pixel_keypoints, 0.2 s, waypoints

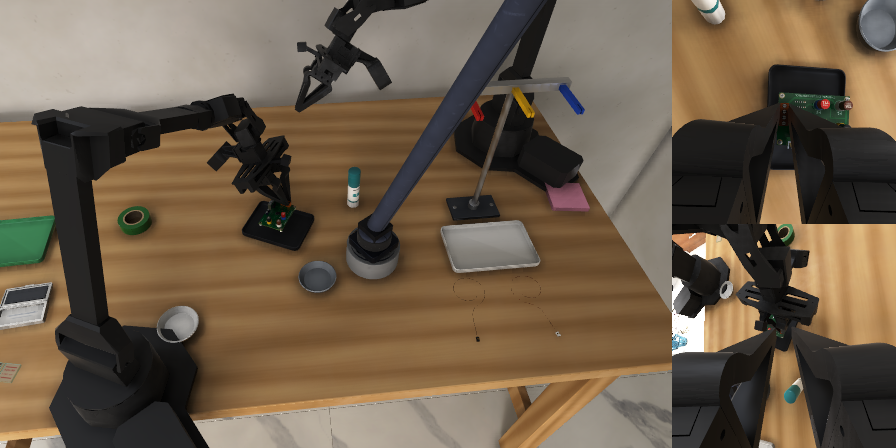R -62 -217 850, -53 76 37, -8 -48 87, 14. L -103 -48 929, 38 74 55, -36 67 -65, 6. Camera 726, 1 -65 -76

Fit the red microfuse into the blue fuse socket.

R499234501465326500465319500 L419405520446480522450470517
